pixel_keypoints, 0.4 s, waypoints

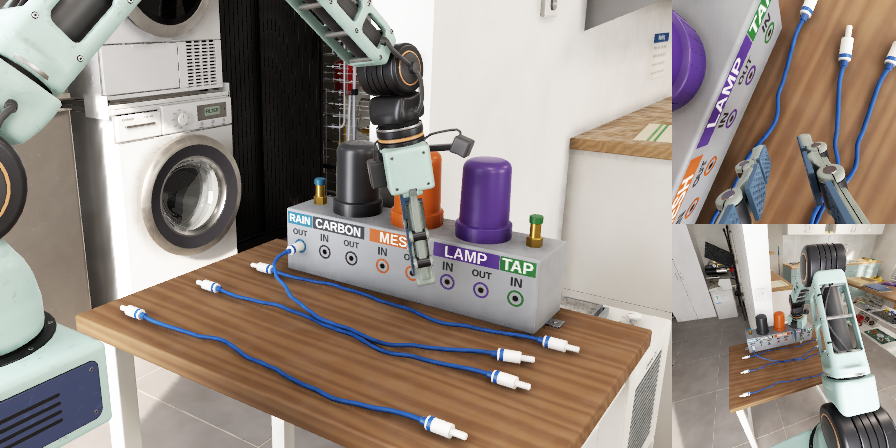R 123 59 1011, 18 94 30, 5 30 -95, 32. Base. Camera 1209, 0 -96 -29

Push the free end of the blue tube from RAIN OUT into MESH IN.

R649489423664608417658630416 B500500500
